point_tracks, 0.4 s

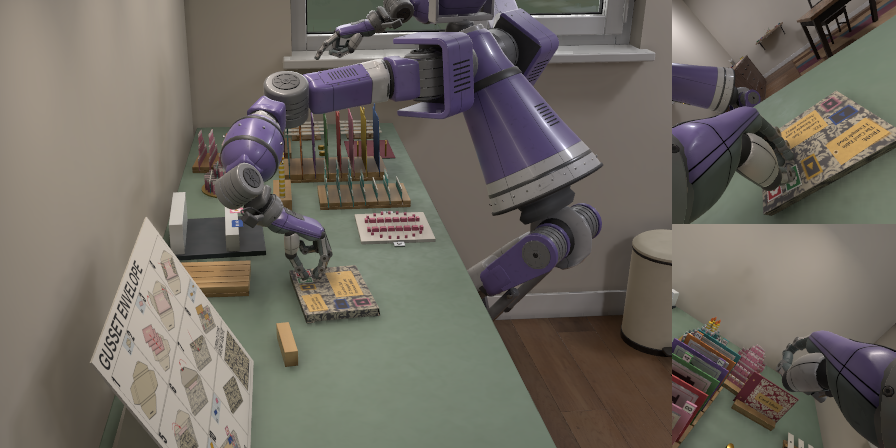R 8 -444 2327, -34 88 33, -94 -29 -19, 0, tips 33 78 94, 28 110 121, 5 40 64, -10 38 59. L -49 93 1627, 12 91 39, -97 20 -16, 9, tips 15 -36 124, 23 -59 126, 6 -59 126, -10 -40 66. Base. Camera 730, -1 -93 -37
0: (352.7, 20.5, 2.288)
1: (341.1, 63.4, 2.329)
2: (334.4, 61.1, 2.325)
3: (0.033, 0.078, 0.094)
4: (0.028, 0.110, 0.121)
5: (0.005, 0.040, 0.064)
6: (-0.010, 0.038, 0.059)
10: (300.8, 214.2, 1.580)
11: (302.3, 272.6, 1.625)
12: (316.7, 269.5, 1.629)
13: (0.015, -0.036, 0.124)
14: (0.023, -0.059, 0.126)
15: (0.006, -0.059, 0.126)
16: (-0.010, -0.040, 0.066)
base: (0.000, 0.000, 0.000)

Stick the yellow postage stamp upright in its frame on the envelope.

0: (352.9, 20.4, 2.288)
1: (341.3, 63.3, 2.329)
2: (334.5, 61.0, 2.325)
3: (0.033, 0.078, 0.095)
4: (0.028, 0.109, 0.122)
10: (298.0, 194.6, 1.609)
11: (289.6, 253.1, 1.650)
12: (311.1, 250.7, 1.658)
13: (0.016, -0.028, 0.124)
14: (0.023, -0.066, 0.126)
15: (0.006, -0.066, 0.126)
